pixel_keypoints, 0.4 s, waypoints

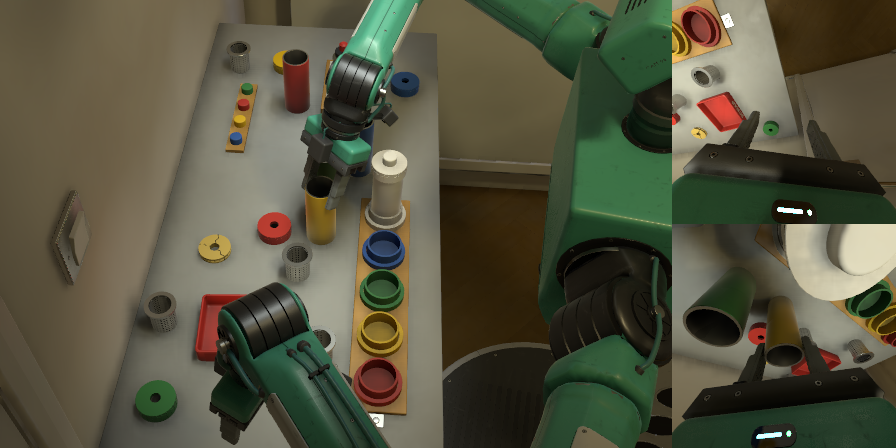R -26 -54 1321, -27 78 57, 65 58 -49, 51. L -105 222 959, -16 58 80, -48 67 -57, 71. Camera 1085, 1 -65 -76

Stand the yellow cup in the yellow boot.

R516345439481424442507459443 L420707500392817500433729500
